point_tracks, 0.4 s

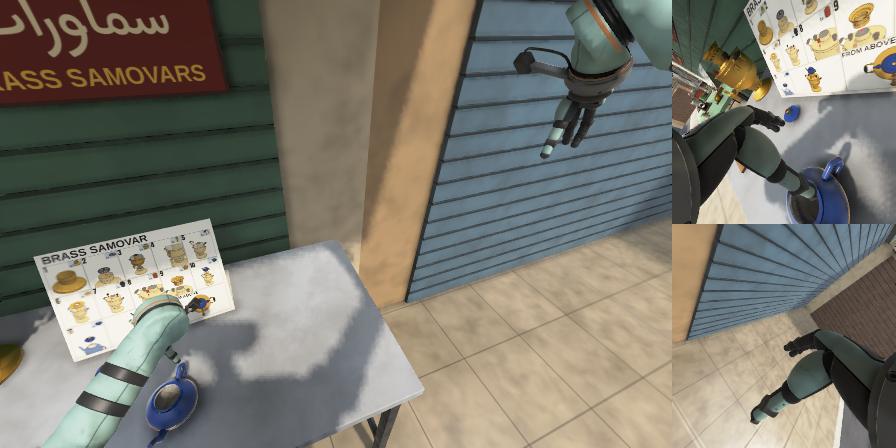R 384 -134 464, 0 80 60, 81 -35 47, 81, tips 13 -10 103, 18 89 104, 3 90 105. L -408 299 609, 0 80 60, 99 9 -12, 81, tips 12 11 103, 20 -89 104, 6 -89 105. Base. Camera 743, 0 -80 -60
0: (598.8, 64.8, 0.392)
1: (544.9, 151.6, 0.441)
2: (569.5, 139.1, 0.488)
3: (0.013, -0.010, 0.103)
4: (0.018, 0.089, 0.104)
5: (0.003, 0.090, 0.105)
10: (131.2, 324.6, 0.538)
11: (175.3, 358.6, 0.603)
12: (134.9, 352.0, 0.615)
13: (0.012, 0.011, 0.103)
14: (0.020, -0.089, 0.104)
15: (0.006, -0.089, 0.105)
base: (0.000, 0.000, 0.000)

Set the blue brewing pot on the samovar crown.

0: (597.7, 65.3, 0.394)
1: (544.2, 151.7, 0.443)
2: (568.7, 139.2, 0.490)
10: (131.8, 324.1, 0.539)
11: (175.7, 358.2, 0.605)
12: (135.3, 351.6, 0.616)
13: (0.012, 0.011, 0.104)
15: (0.005, -0.090, 0.106)
base: (0.030, -0.097, 0.174)
